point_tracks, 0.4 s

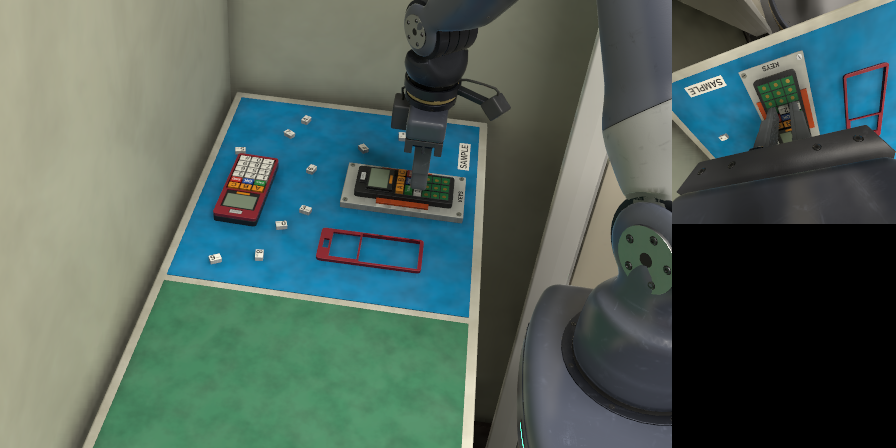R 112 -67 1189, -5 74 67, -16 65 -74, 19. Base. Camera 772, 5 -75 -66
0: (429.6, 97.5, 1.109)
1: (420.3, 164.2, 1.203)
2: (417.6, 181.8, 1.174)
base: (0.000, 0.000, 0.000)

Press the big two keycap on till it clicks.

0: (430.4, 95.3, 1.121)
1: (421.1, 161.4, 1.216)
2: (418.5, 178.8, 1.187)
base: (0.000, 0.000, 0.001)
